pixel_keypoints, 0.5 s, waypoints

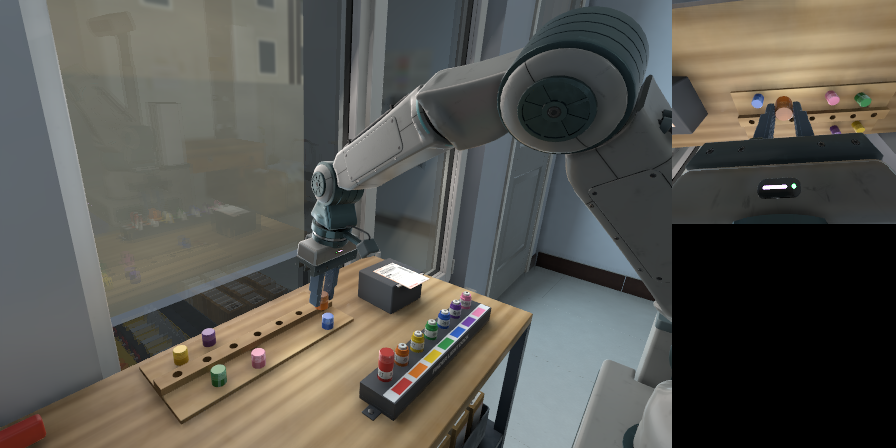R -26 134 702, -14 90 41, -67 22 -70, 25. Base. Camera 485, 2 -94 -33

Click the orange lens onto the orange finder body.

R561539423553622426542633432 B500500500
